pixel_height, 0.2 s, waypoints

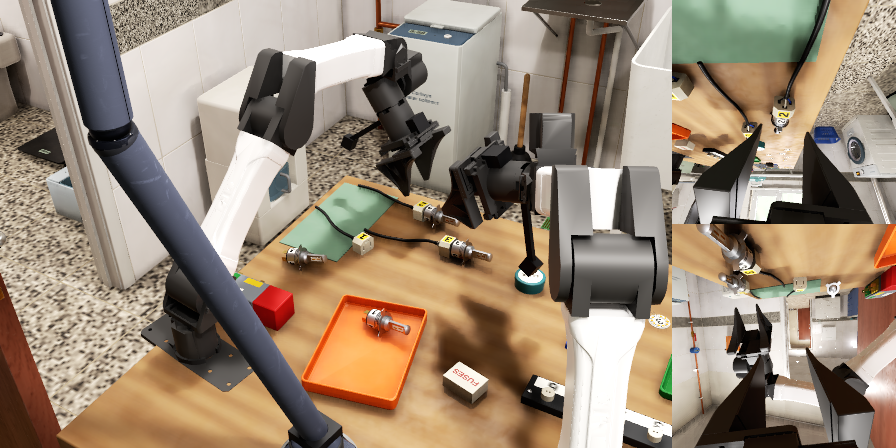R 157 625 948, -65 32 69, -69 14 -71, 54. L 106 710 1144, 46 83 -31, 68 -10 73, 54. Camera 779, -3 57 82, 100 5 0

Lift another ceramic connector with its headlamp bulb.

R459200154500500500499 L416190053497500503500
